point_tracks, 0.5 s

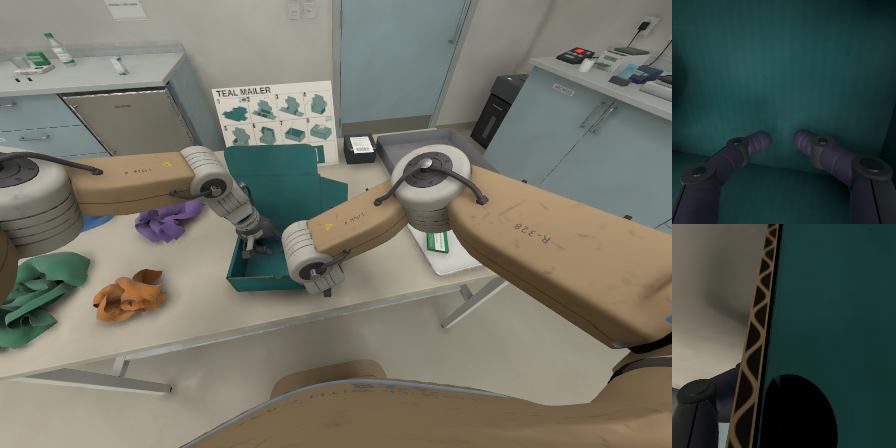R -29 75 637, -2 -4 100, -100 6 -2, 5, tips 0 -14 144, 0 7 144. L -173 76 639, 21 56 80, -97 21 11, 17, tips 0 16 145, 0 -18 146. Base. Head -10 50. Camera 560, 0 -64 -77
0: (323.2, 257.7, 0.517)
1: (329.0, 249.2, 0.638)
2: (320.3, 249.7, 0.637)
3: (0.000, -0.014, 0.144)
4: (0.000, 0.007, 0.144)
10: (253.3, 226.4, 0.543)
11: (268.3, 250.9, 0.641)
12: (280.5, 248.4, 0.637)
13: (0.000, 0.016, 0.145)
14: (0.000, -0.018, 0.146)
base: (0.000, 0.000, 0.000)
head: (-0.173, 0.874)

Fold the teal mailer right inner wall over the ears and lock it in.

0: (325.5, 262.6, 0.531)
1: (329.8, 251.6, 0.650)
2: (322.9, 252.0, 0.650)
3: (0.000, -0.010, 0.143)
4: (0.000, 0.003, 0.142)
10: (254.6, 230.9, 0.552)
11: (266.0, 255.2, 0.651)
12: (285.0, 251.2, 0.644)
13: (0.000, 0.036, 0.151)
